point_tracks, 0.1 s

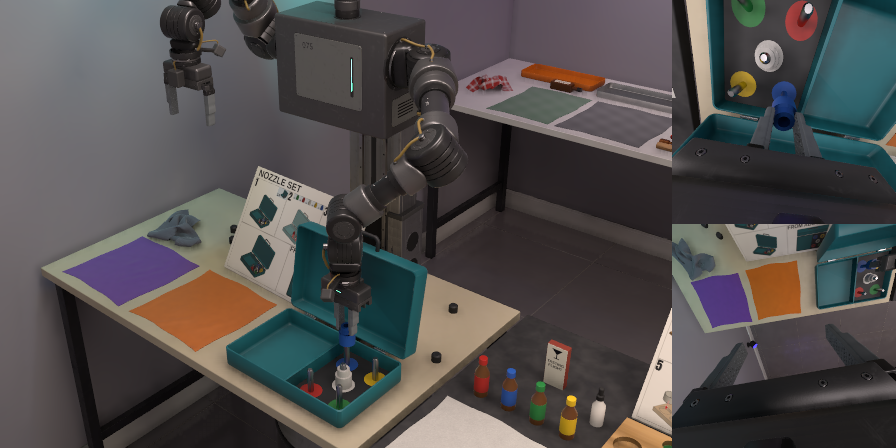R -327 -249 1917, 2 88 47, 78 28 -55, 110. L 24 233 1921, 2 88 47, -75 -30 59, 27. Base. Camera 1230, -2 -88 -47
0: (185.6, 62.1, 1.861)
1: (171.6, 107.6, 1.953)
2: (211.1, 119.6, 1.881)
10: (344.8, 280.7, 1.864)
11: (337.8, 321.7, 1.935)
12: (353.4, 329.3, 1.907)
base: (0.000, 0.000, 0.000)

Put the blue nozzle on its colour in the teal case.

0: (185.6, 62.1, 1.861)
1: (171.5, 107.6, 1.953)
2: (211.0, 119.6, 1.881)
10: (344.9, 283.1, 1.867)
11: (338.9, 324.5, 1.936)
12: (352.5, 331.1, 1.912)
